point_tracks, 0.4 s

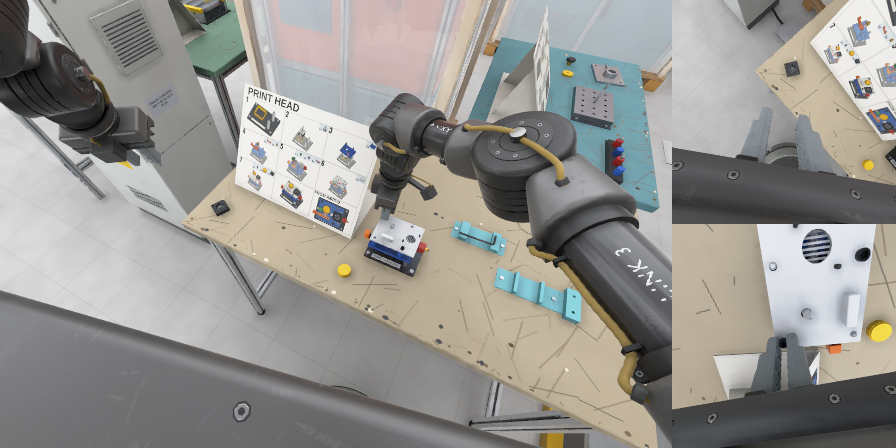R 128 -28 772, 0 57 82, -35 77 -54, 8. L -353 -123 554, -6 21 98, 99 -12 9, 27. Base. Head 14 55. Camera 1579, 0 -57 -82
0: (392.2, 179.8, 0.673)
1: (386.3, 208.0, 0.779)
2: (383.4, 216.2, 0.764)
10: (97.2, 121.2, 0.437)
11: (156.7, 155.2, 0.556)
12: (130.3, 157.8, 0.552)
base: (0.000, 0.000, 0.000)
head: (0.251, 0.961)

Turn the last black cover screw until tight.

0: (392.0, 179.6, 0.674)
1: (388.6, 211.2, 0.774)
2: (381.0, 212.6, 0.771)
10: (97.1, 121.1, 0.437)
11: (156.7, 155.1, 0.556)
12: (130.3, 157.8, 0.552)
